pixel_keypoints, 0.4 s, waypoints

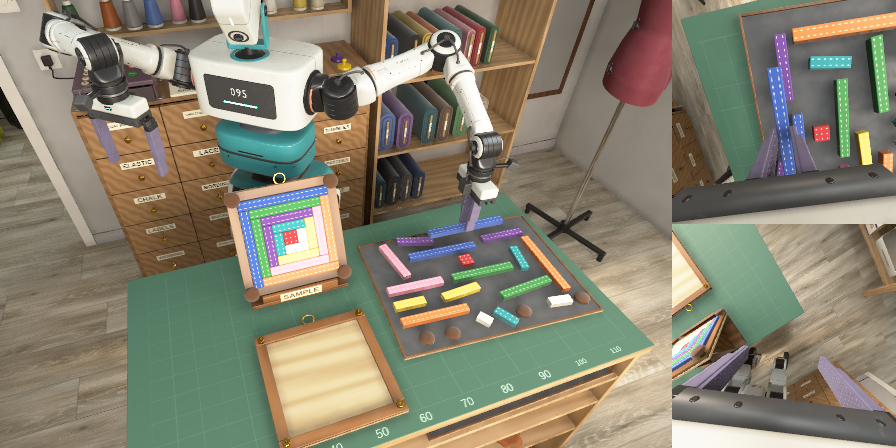R -459 -140 1036, 0 74 67, -93 -24 27, 128. L 373 -2 1276, 1 74 68, 26 65 -71, 23. Base. Camera 939, 0 -74 -68

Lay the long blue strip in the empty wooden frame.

R286339500 L598482440593536450590528438 B500500500
